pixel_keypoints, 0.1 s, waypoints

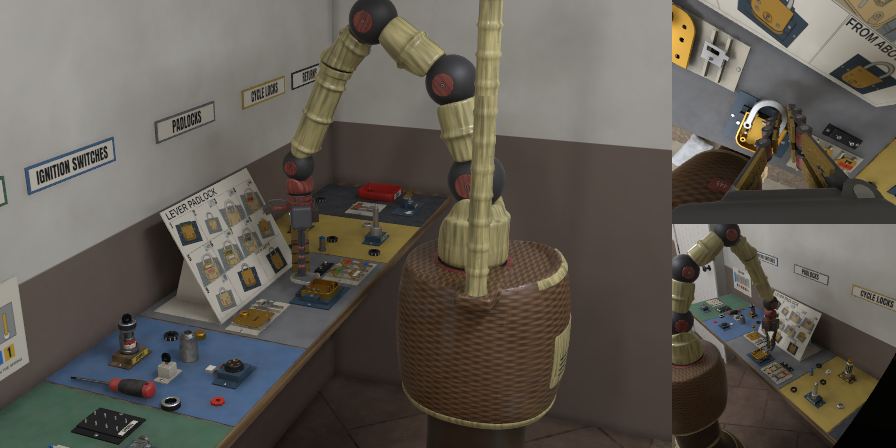R -90 113 2152, 1 94 33, -14 -33 93, 11. Base. Camera 892, 0 -94 -34

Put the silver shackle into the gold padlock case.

R464501501465568502464562499 B500500500
